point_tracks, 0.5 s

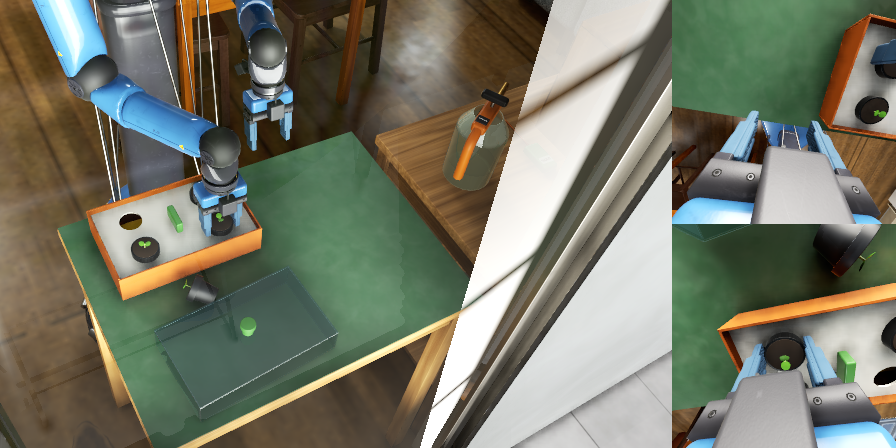R -240 -2 1471, -12 62 77, -86 33 -40, 54. L -147 -189 1546, -6 70 71, -86 33 -39, 70. Base. Camera 1239, 12 -62 -77
0: (219.3, 183.6, 1.378)
1: (236.0, 216.2, 1.485)
2: (202.9, 227.8, 1.456)
10: (266.9, 90.6, 1.460)
11: (248.7, 142.3, 1.528)
12: (285.8, 130.7, 1.563)
base: (0.000, 0.000, 0.000)

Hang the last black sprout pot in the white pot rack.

0: (218.9, 181.5, 1.373)
1: (238.9, 213.1, 1.484)
2: (199.2, 227.4, 1.448)
